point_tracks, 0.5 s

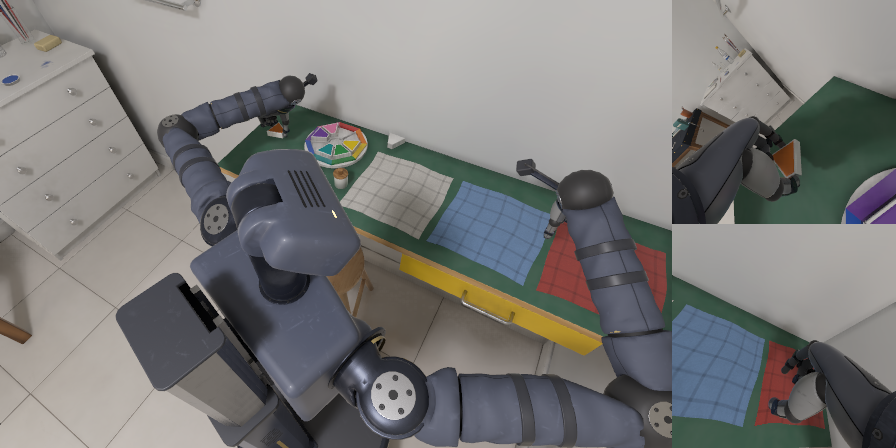R 463 3 780, 5 60 80, 74 -56 38, 25, tips 15 19 125, 15 75 126, 7 44 74, -10 40 66, -21 39 60. L -186 -304 1189, 2 58 81, 78 50 -38, 27, tips 15 -16 124, 15 -74 125, 6 -43 65, -9 -41 58, -21 -41 52. Base. Camera 1643, -5 -60 -80
0: (582.6, 185.4, 0.685)
1: (549.3, 230.5, 0.771)
2: (560.4, 218.6, 0.789)
3: (0.015, 0.019, 0.125)
4: (0.015, 0.075, 0.126)
5: (0.007, 0.044, 0.074)
6: (-0.010, 0.040, 0.066)
7: (-0.021, 0.039, 0.060)
10: (271.0, 96.1, 1.091)
11: (282.3, 131.3, 1.180)
12: (271.8, 125.3, 1.198)
13: (0.015, -0.016, 0.124)
14: (0.015, -0.074, 0.125)
15: (0.006, -0.043, 0.065)
16: (-0.009, -0.041, 0.058)
17: (-0.021, -0.041, 0.052)
base: (0.000, 0.000, 0.000)

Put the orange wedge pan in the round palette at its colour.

0: (582.7, 185.5, 0.684)
1: (549.4, 230.7, 0.771)
2: (560.5, 218.6, 0.789)
5: (0.007, 0.044, 0.073)
10: (282.6, 91.6, 1.076)
11: (290.4, 127.3, 1.165)
12: (285.9, 121.5, 1.182)
13: (0.016, -0.030, 0.122)
14: (0.017, -0.062, 0.123)
15: (0.006, -0.044, 0.063)
16: (-0.010, -0.042, 0.057)
17: (-0.022, -0.042, 0.051)
